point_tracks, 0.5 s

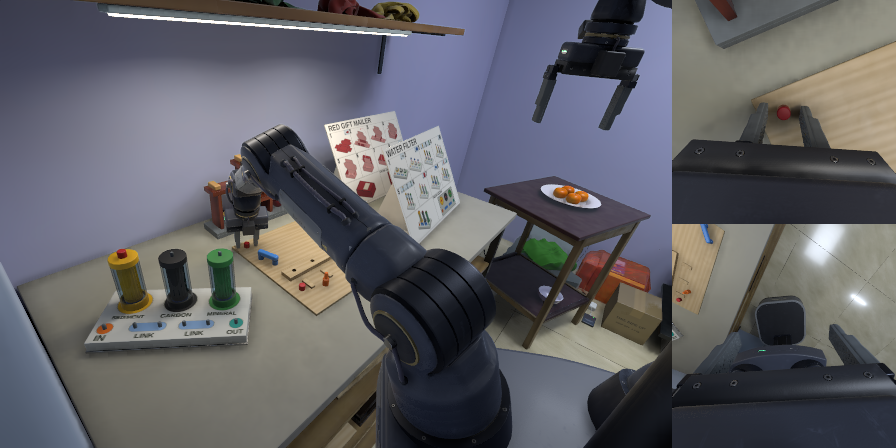R 432 -192 632, -8 86 50, 99 13 -6, 110. L -261 54 1013, -17 70 69, 94 -10 34, 39. Base. Camera 603, 8 -86 -50
0: (602.1, 44.5, 0.572)
1: (534.8, 114.1, 0.636)
2: (608.1, 122.0, 0.628)
10: (245.6, 211.7, 0.930)
11: (256.0, 240.2, 1.023)
12: (235.5, 242.6, 1.003)
base: (0.000, 0.000, 0.000)

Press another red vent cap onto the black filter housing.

0: (602.3, 44.5, 0.572)
1: (535.0, 114.1, 0.636)
2: (608.3, 122.1, 0.628)
10: (245.3, 211.8, 0.929)
11: (250.6, 240.8, 1.018)
12: (240.9, 241.9, 1.008)
